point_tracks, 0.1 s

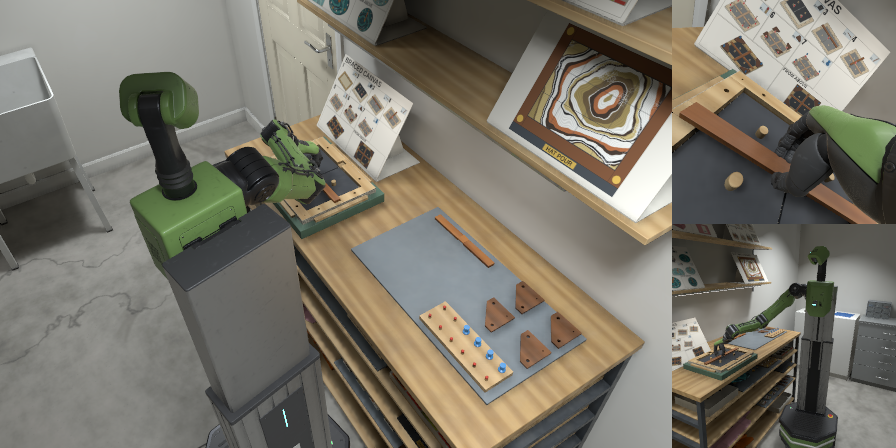R -94 -194 1965, 9 72 69, 86 -40 31, 19, tips 15 28 124, 24 62 125, 6 63 125, -10 43 55. Base. Camera 1294, -6 -72 -70
0: (303.3, 138.2, 1.883)
1: (302.9, 169.0, 1.959)
2: (312.8, 164.8, 1.971)
3: (0.015, 0.028, 0.124)
4: (0.024, 0.062, 0.125)
5: (0.006, 0.063, 0.125)
6: (-0.010, 0.043, 0.055)
base: (0.000, 0.000, 0.000)

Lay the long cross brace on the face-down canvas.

0: (303.6, 138.3, 1.884)
1: (305.1, 168.3, 1.963)
2: (311.3, 165.6, 1.970)
3: (0.016, 0.042, 0.121)
4: (0.023, 0.056, 0.123)
5: (0.006, 0.055, 0.121)
